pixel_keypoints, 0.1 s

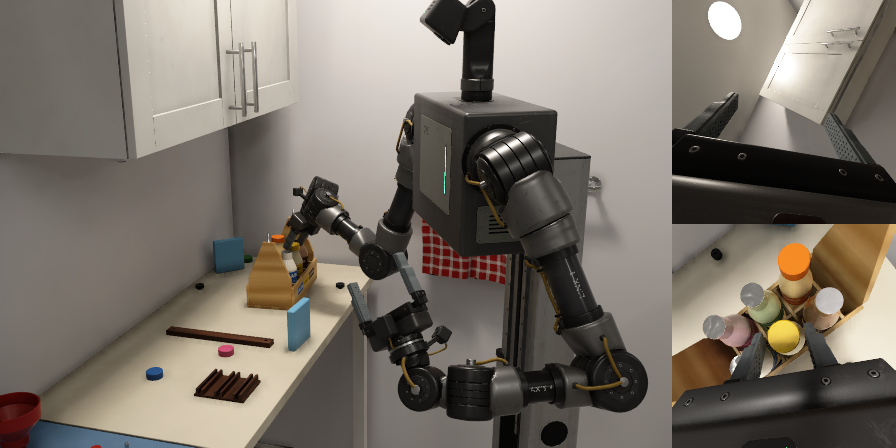R -125 58 2202, -42 72 56, 62 -22 75, 49. L 71 89 1290, -36 -88 31, -63 47 61, 110. Base. Camera 824, -1 -96 -28

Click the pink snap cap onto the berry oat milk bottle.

R472476498449524497464515498 L566670500 B500500500
